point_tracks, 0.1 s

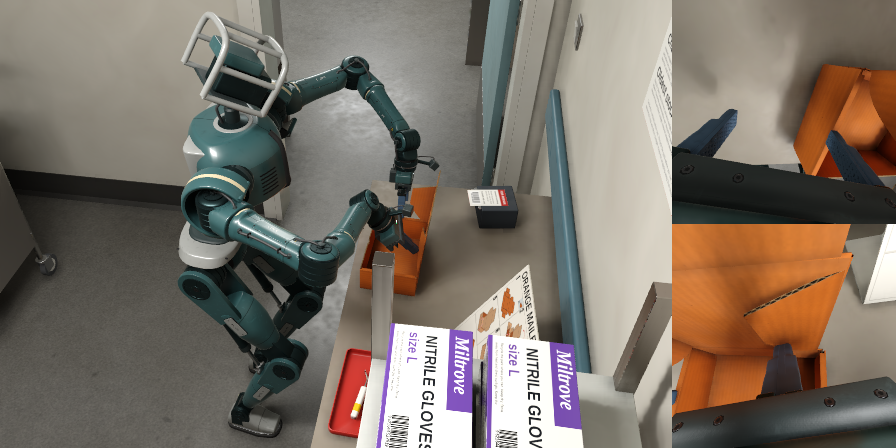R 210 66 1819, 66 56 50, -1 67 -74, 0. L 204 -58 2047, -2 89 46, -19 45 -87, 110. Base. Camera 1410, -3 -74 -67
0: (384.7, 222.6, 1.760)
1: (412.1, 244.9, 1.827)
2: (412.7, 250.1, 1.812)
10: (404.5, 167.6, 1.992)
11: (399.8, 213.4, 1.990)
12: (404.2, 195.3, 2.104)
base: (0.000, 0.000, 0.000)

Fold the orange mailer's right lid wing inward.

0: (392.5, 221.1, 1.765)
1: (419.8, 244.5, 1.829)
2: (420.1, 249.6, 1.814)
10: (404.1, 171.6, 1.998)
11: (399.4, 217.2, 2.004)
12: (403.7, 196.9, 2.114)
base: (0.000, 0.000, -0.001)
